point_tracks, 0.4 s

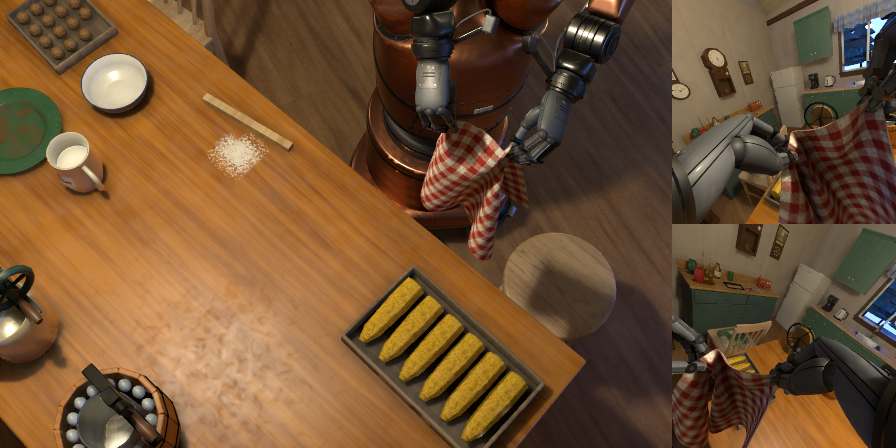R 183 -157 1263, 36 56 74, -33 82 -46, 0, tips 13 37 104, 18 42 106, 3 38 105, -11 38 102. L 287 -121 1296, -64 53 56, -8 -76 64, 0, tips 12 -36 103, 17 -47 105, 4 -48 104, -10 -47 101. Camera 2418, -1 -39 -92
0: (429.1, 71.7, 1.174)
1: (451.5, 119.7, 1.268)
2: (448.2, 129.4, 1.258)
3: (0.013, 0.037, 0.104)
4: (0.018, 0.042, 0.106)
5: (0.003, 0.038, 0.105)
6: (-0.011, 0.038, 0.102)
10: (569.5, 104.0, 1.229)
11: (509.2, 144.8, 1.303)
12: (511.9, 153.4, 1.290)
13: (0.012, -0.036, 0.103)
14: (0.017, -0.047, 0.105)
15: (0.004, -0.048, 0.104)
16: (-0.010, -0.047, 0.101)

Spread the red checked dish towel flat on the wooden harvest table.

0: (407.3, 72.0, 1.162)
1: (420.5, 120.9, 1.263)
2: (416.9, 130.6, 1.253)
3: (0.014, 0.047, 0.100)
4: (0.017, 0.034, 0.103)
5: (0.004, 0.035, 0.104)
6: (-0.011, 0.039, 0.102)
10: (532.3, 112.7, 1.244)
11: (471.1, 150.2, 1.312)
12: (473.8, 159.1, 1.299)
13: (0.013, -0.043, 0.101)
14: (0.017, -0.040, 0.103)
15: (0.004, -0.047, 0.104)
16: (-0.010, -0.048, 0.102)
